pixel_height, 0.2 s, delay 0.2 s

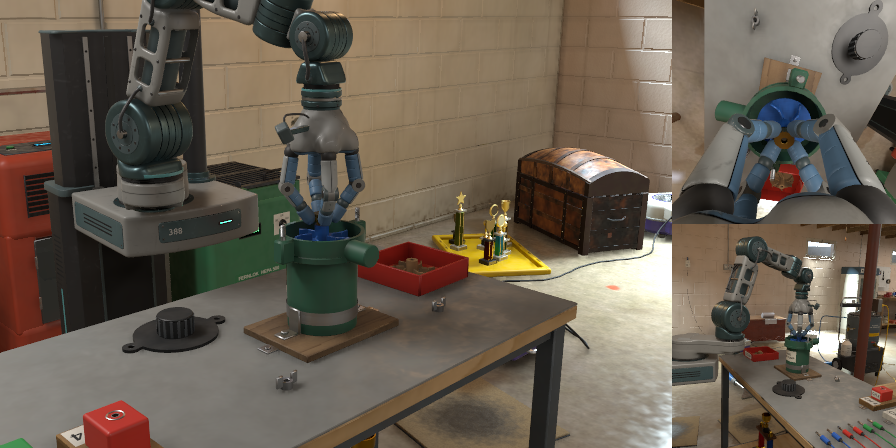R -21 293 1126, 0 100 0, -23 0 97, 19, tips 0 -18 157, 19 0 157, 0 19 156, -19 0 157. Base. Camera 486, 0 27 96, 100 0 0

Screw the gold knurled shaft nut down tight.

R321211193500602500485t500527483i459500469m500462472r540500470 B500500500
